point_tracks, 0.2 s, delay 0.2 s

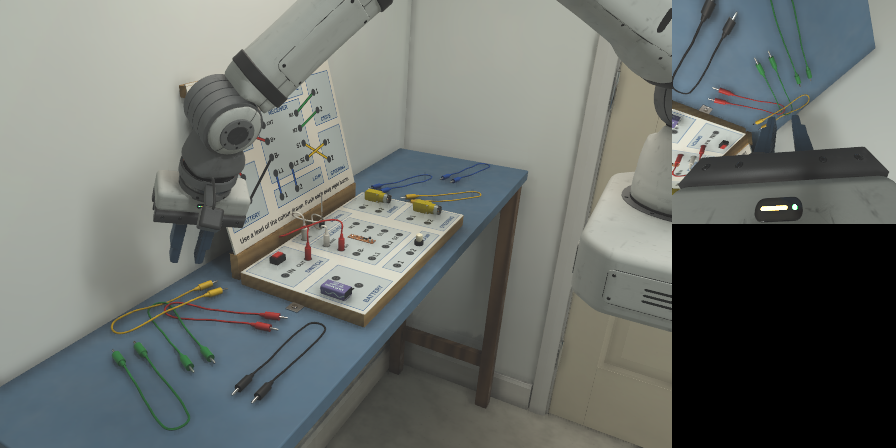R -201 38 765, -34 71 61, -90 -7 -42, 22. Base. Camera 1346, 0 -90 -43
0: (204.0, 184.2, 0.692)
1: (201.8, 252.1, 0.774)
2: (170.6, 250.5, 0.757)
base: (0.000, 0.000, 0.000)

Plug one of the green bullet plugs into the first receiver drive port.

0: (177.0, 223.3, 0.673)
1: (180.0, 278.1, 0.767)
2: (148.9, 283.9, 0.745)
